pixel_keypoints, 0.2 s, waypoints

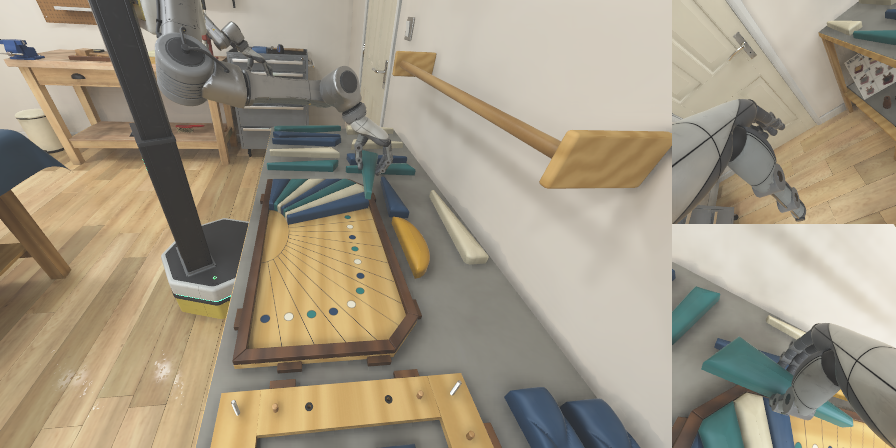R 100 -169 820, -9 79 61, 98 17 -7, 34, tips 14 24 134, 25 74 135, 6 74 135, -12 74 131. L -423 -799 1538, -5 79 61, -98 7 -17, 104, tips 9 10 133, 25 -112 135, 6 -113 135, -11 -113 131. Base. Camera 1296, 5 -79 -61

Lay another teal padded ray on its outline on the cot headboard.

R537359466521415476533423470t498519496i499489497m499495499r500497499 L420244500411282500434282500 B500500500
